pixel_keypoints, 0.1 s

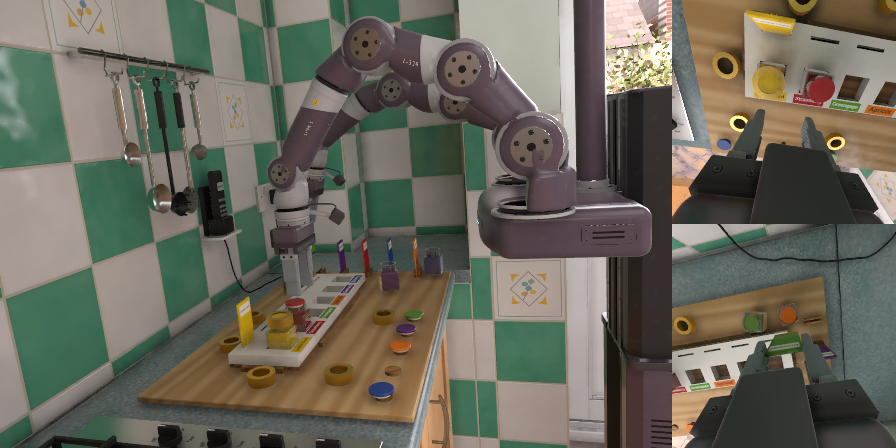R -83 -13 1461, -12 96 24, 29 -20 94, 49. L -71 119 1000, 9 98 18, 32 -20 93, 53. Base. Camera 443, -10 -98 -18

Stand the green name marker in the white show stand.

R470435456461501459469495455 L457500500470580500456597500 B500500500
